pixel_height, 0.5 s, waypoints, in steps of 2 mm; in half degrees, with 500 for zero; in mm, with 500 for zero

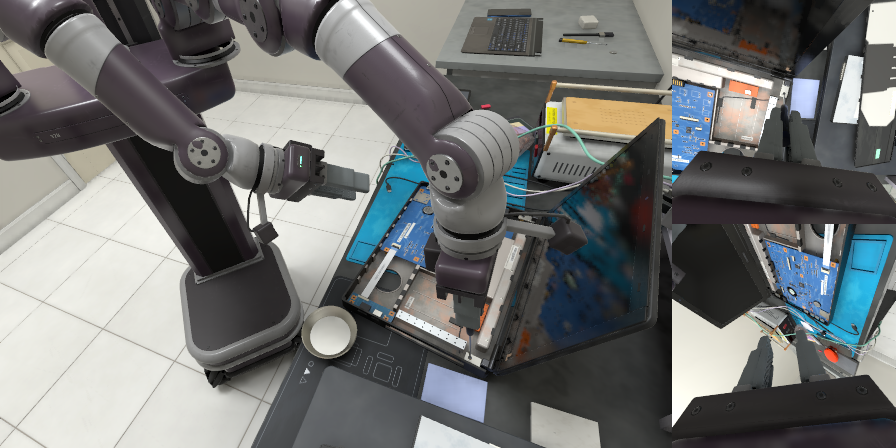R -8 356 407, 85 49 20, -53 73 43, 31. L 128 414 217, 13 98 -17, -46 -9 -88, 11. Camera 1291, -7 73 68, 99 10 0

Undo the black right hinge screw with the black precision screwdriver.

R353186468 L466312435493455507489
